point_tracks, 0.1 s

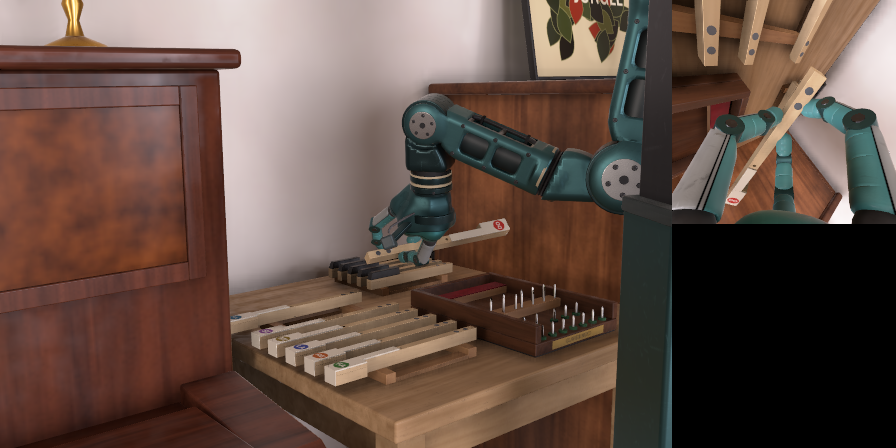R 106 40 1211, -21 54 82, -33 -82 46, 28, tips 0 -10 153, 25 14 152, -25 14 153. Base. Camera 371, -2 -98 -17
0: (424.6, 205.7, 1.113)
1: (407.4, 260.8, 1.200)
2: (396.1, 235.4, 1.222)
3: (0.000, -0.010, 0.153)
4: (0.025, 0.014, 0.152)
5: (-0.025, 0.014, 0.153)
base: (0.000, 0.000, 0.000)

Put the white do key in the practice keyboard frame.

0: (418.1, 200.2, 1.112)
1: (411.7, 256.8, 1.197)
2: (411.0, 239.8, 1.217)
3: (0.000, 0.003, 0.146)
4: (0.018, 0.010, 0.150)
5: (-0.017, 0.010, 0.150)
